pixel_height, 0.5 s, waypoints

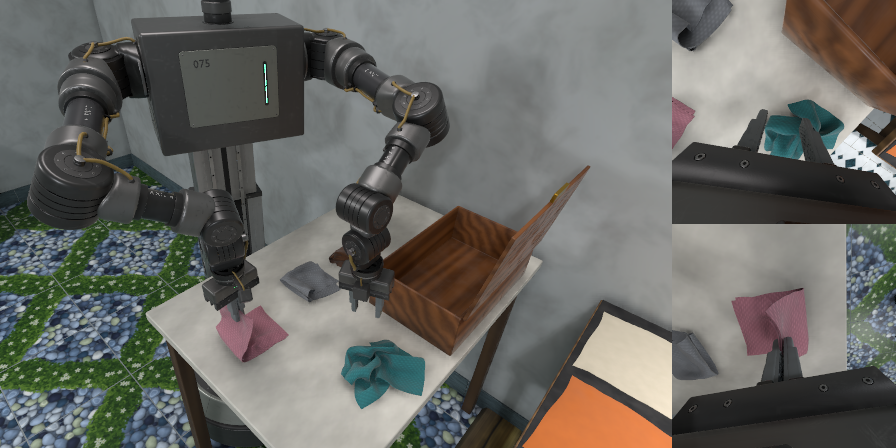R -195 730 684, 4 100 4, -68 6 -73, 3. L 96 711 694, 9 99 9, 93 -5 -36, 45. Base. Camera 822, 2 57 82, 100 -4 0

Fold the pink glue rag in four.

R254311067473498519498 L366307111500500500500 B500500500
